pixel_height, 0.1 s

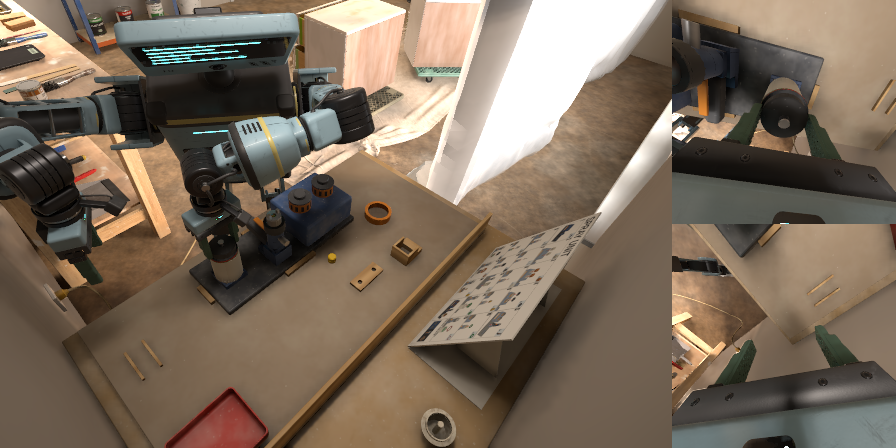R -428 602 439, 0 100 -1, 38 0 -92, 83. L -226 683 548, 1 100 -1, -68 0 -73, 61. Base. Camera 835, 4 74 67, 100 -5 0

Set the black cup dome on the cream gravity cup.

R094258233500500500500 L220244151500499500515 B500500500
